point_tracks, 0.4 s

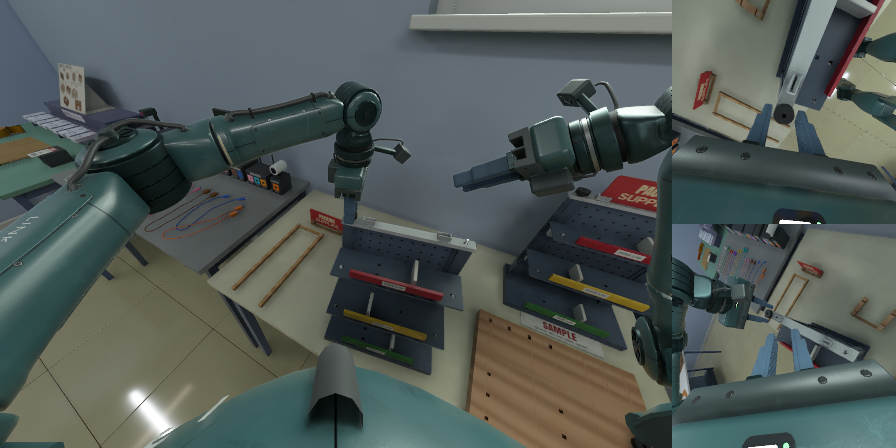R 209 -67 360, -61 17 77, 79 14 59, 20. L 32 -26 488, 1 73 68, -22 66 -72, 33. Base. Head 0 42. Camera 641, 0 -74 -67
0: (573.0, 148.9, 0.268)
1: (459.9, 177.5, 0.349)
2: (471.3, 183.8, 0.372)
10: (352.5, 159.7, 0.406)
11: (347.8, 219.1, 0.469)
12: (352.0, 203.6, 0.507)
base: (0.000, 0.000, 0.000)
head: (-0.001, 0.733)

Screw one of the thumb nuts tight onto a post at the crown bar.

0: (573.0, 148.9, 0.268)
1: (460.0, 177.5, 0.349)
2: (471.3, 183.7, 0.372)
10: (352.7, 160.0, 0.407)
11: (358.8, 217.5, 0.473)
12: (341.9, 205.5, 0.503)
